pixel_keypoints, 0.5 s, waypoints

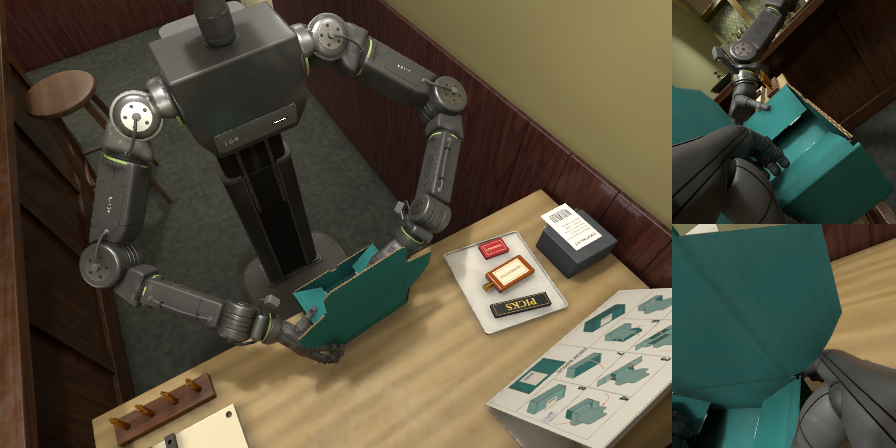R -17 226 956, 73 -24 64, 49 84 -24, 81, tips -2 -11 101, 19 90 104, 3 101 103, -13 108 94, -29 98 78. L 102 124 1033, -6 66 75, 82 -39 41, 56, tips 13 -1 104, 17 -70 105, 3 -70 105, -10 -72 102, -22 -68 93. Base. Camera 1818, -10 -58 -81

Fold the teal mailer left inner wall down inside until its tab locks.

R448688504481625505502683504t481507495i500501499m500500500r500500499l499501500 L546534502554567501533587512t500489500i500508500m500505499r500510500l499505498
